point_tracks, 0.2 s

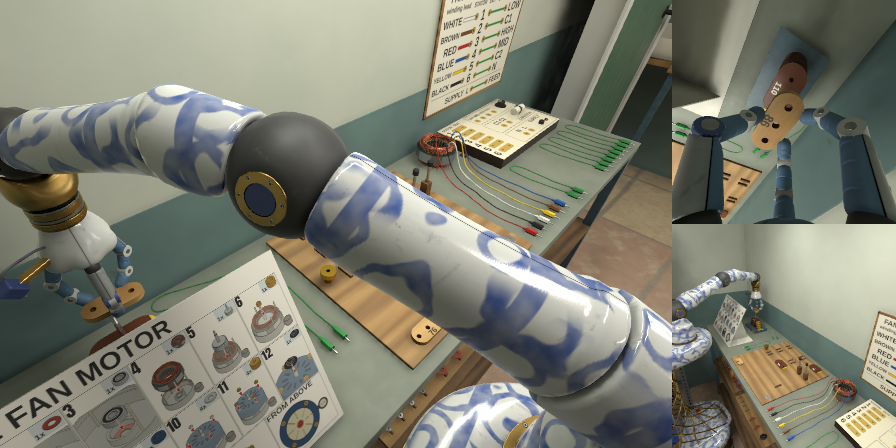R -340 106 566, -1 76 65, -69 -47 55, 42, tips 0 -33 147, 24 15 146, -23 13 146. Base. Camera 632, 0 -76 -65
0: (71.2, 234.0, 0.489)
1: (114.4, 306.3, 0.549)
2: (99.1, 282.3, 0.583)
3: (0.000, -0.033, 0.147)
4: (0.024, 0.015, 0.146)
5: (-0.023, 0.013, 0.146)
base: (0.000, 0.000, 0.000)

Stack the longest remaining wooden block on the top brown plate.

0: (67.2, 242.5, 0.493)
1: (108.4, 309.9, 0.558)
2: (97.1, 291.6, 0.583)
3: (0.000, -0.020, 0.143)
4: (0.019, 0.004, 0.143)
5: (-0.024, 0.006, 0.144)
